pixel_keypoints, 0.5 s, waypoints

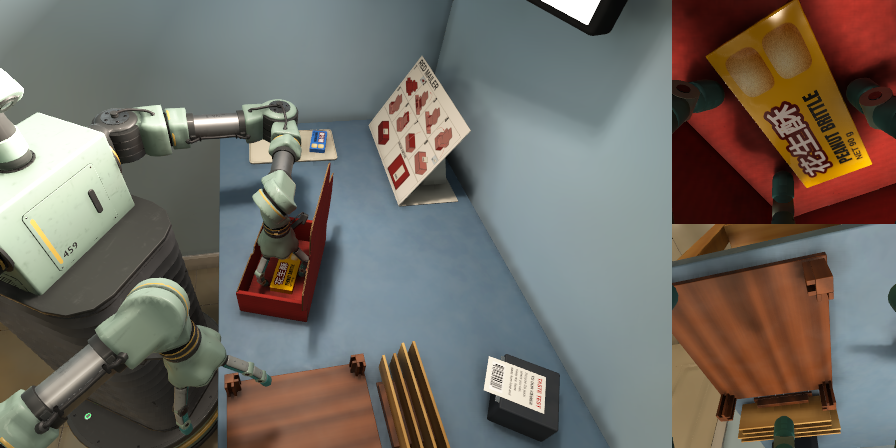R -201 272 706, 15 66 74, 51 -69 51, 142, tips 0 -82 147, 71 41 147, -70 41 147. L -141 113 1039, -5 68 73, 99 15 -7, 90, tips 0 55 147, 45 -26 146, -45 -27 146. Base. Camera 870, 5 -67 -74

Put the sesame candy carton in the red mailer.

R355689500t500500500i499500500m501500500 L439476434467533441419524438t500501500i502499500m497499501 B500500500
